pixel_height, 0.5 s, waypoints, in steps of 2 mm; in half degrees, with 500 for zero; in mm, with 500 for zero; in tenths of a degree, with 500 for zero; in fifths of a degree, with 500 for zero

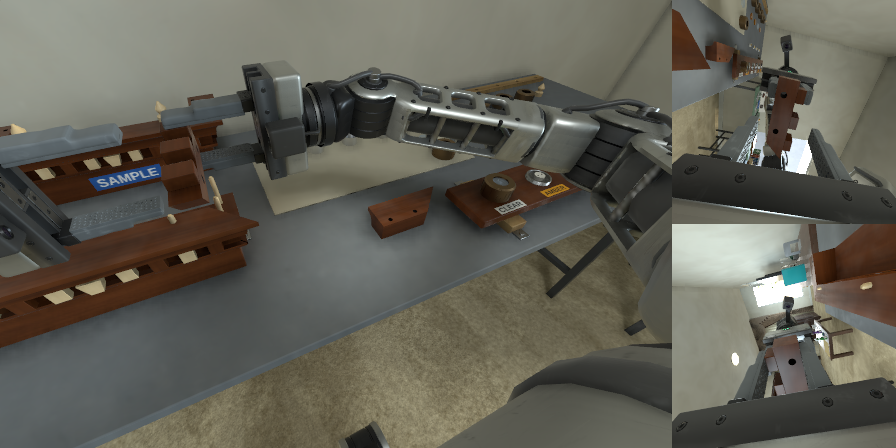R -152 150 261, -91 0 -40, 0 100 0, 39. L -182 151 204, 91 -1 40, -1 -100 -2, 66. Base. Head -24 46. Camera 1221, 0 72 69, 100 0 0

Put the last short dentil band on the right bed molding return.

R185141536500500500490 L174164536499500501500 B500500500 E500500
